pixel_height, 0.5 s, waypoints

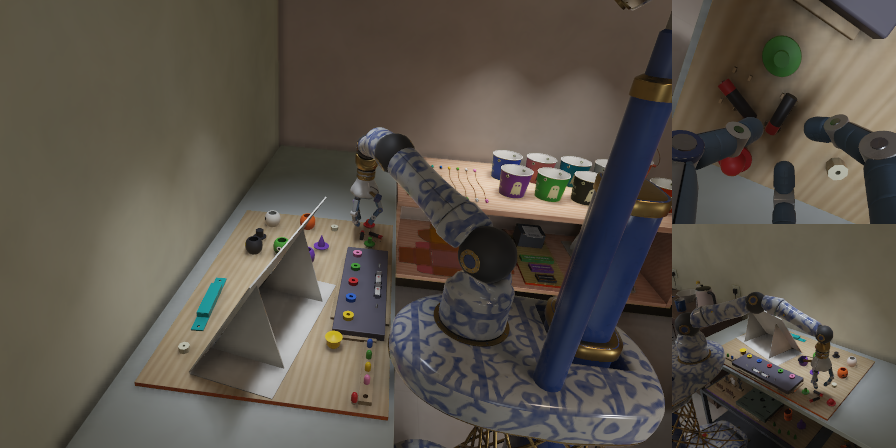R 127 709 1372, 1 100 -2, -99 1 12, 37, tips 0 -27 147, 23 13 147, -23 13 147. Base. Camera 787, 3 47 88, 100 -6 0

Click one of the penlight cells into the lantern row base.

R361222064501500500499t500501500i499500500m501499500 B500500500
